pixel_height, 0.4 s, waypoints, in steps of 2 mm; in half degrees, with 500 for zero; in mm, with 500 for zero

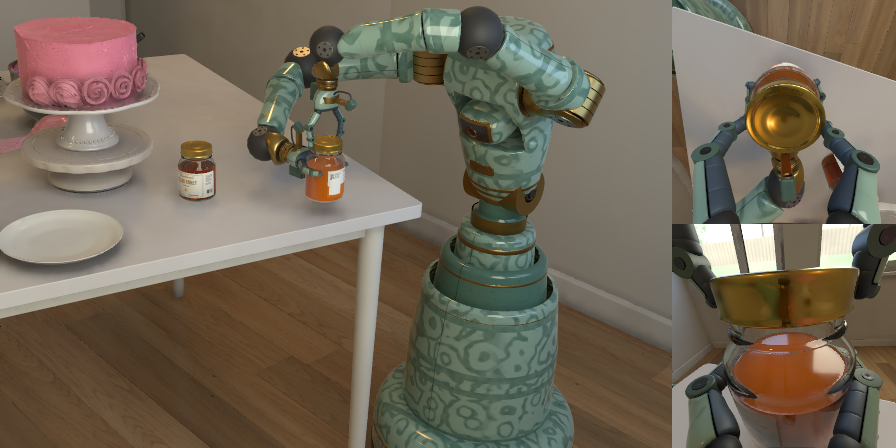R 20 592 1502, 75 0 -66, -66 1 -75, 57, tips 0 -32 95, 0 36 96. L 5 543 1512, 0 100 0, -73 0 -69, 53, tips 0 33 96, 0 -31 97. Camera 1438, 2 42 91, 100 -5 0

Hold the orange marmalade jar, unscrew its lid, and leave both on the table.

R331167423500500500485t500536489i500444470 L324139448499403500485t500473494i500541484
